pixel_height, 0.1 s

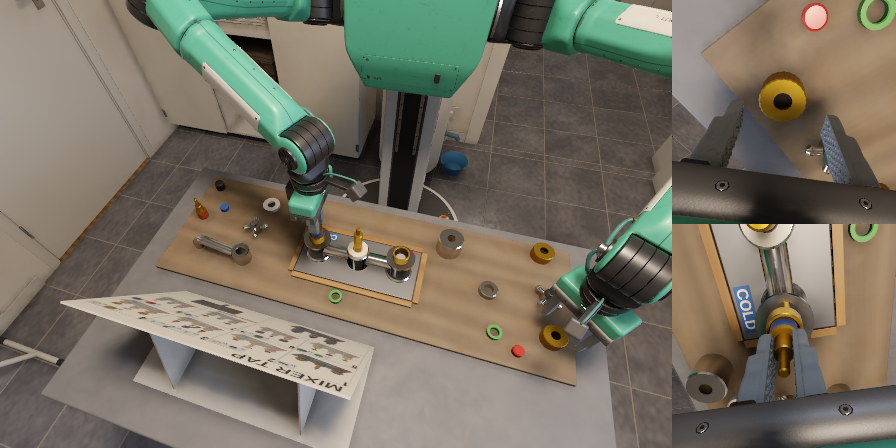R -68 608 452, -1 100 0, -29 -1 -96, 15. L 380 662 249, 0 100 0, -48 0 88, 64. Base. Camera 730, -4 80 59, 100 4 0

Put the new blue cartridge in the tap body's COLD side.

R315225115500500500485 L565326068 B500500500
